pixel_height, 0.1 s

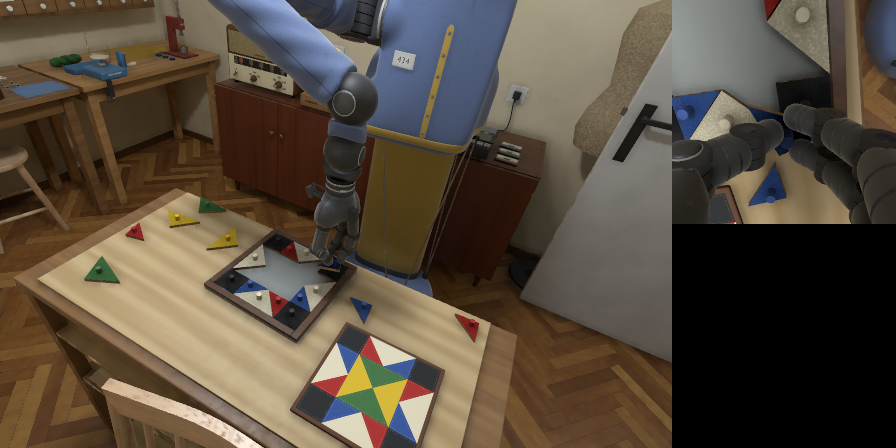R 45 573 636, 0 100 -1, 68 1 74, 2, tips 0 -12 176, 15 9 177, -15 15 178. Base. Camera 663, 6 60 80, 100 -9 0

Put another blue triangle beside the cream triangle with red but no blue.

R319248085501528499498t500502499i500500500m500497499 B500500500
